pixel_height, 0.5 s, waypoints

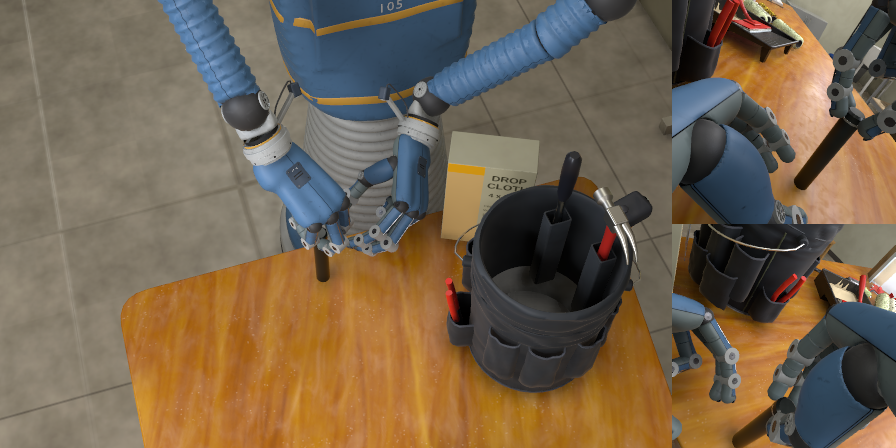R -89 1603 1038, -1 100 1, 72 1 -70, 19, tips 26 52 198, 42 94 199, 11 99 199, -19 69 91. L -28 1703 1114, -76 58 -29, -38 -5 92, 60, tips 26 -32 198, 42 -118 200, 11 -118 199, -18 -65 106. Camera 1782, -3 84 55, 100 4 0

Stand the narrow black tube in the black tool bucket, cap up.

R319229179500500499485t502516495i499493498m500492497r500500500 L353200077505506501499t500500501i500500500r500500499
